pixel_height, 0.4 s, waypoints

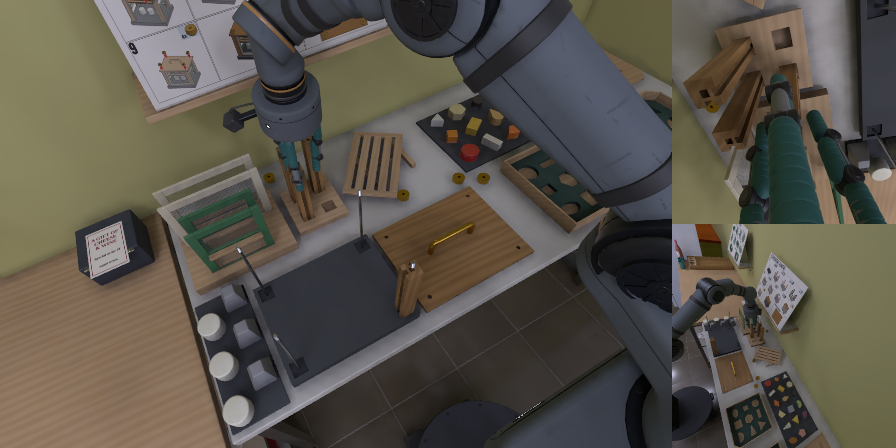R -111 510 474, -5 99 11, 82 10 -56, 47. Base. Camera 670, -7 82 56, 100 9 0

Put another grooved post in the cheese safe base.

R302174156494500498500
